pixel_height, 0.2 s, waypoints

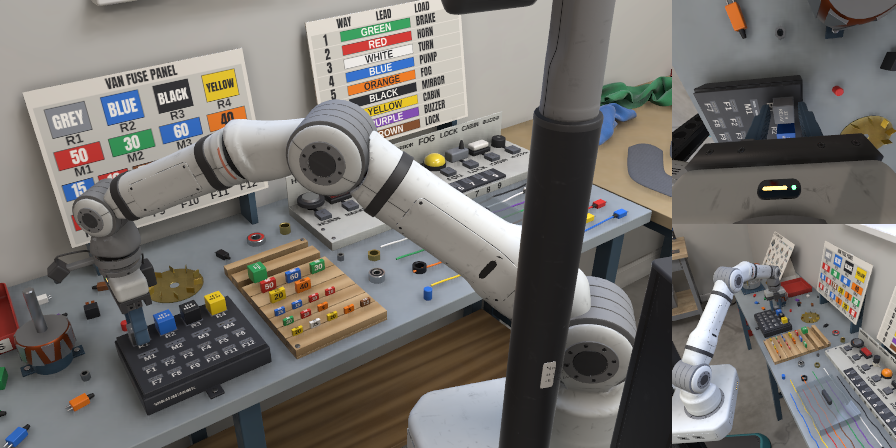R -358 665 830, 1 100 -1, -52 1 86, 40. Camera 725, -3 50 86, 100 5 0

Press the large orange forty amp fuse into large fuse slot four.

R138315083500500500481
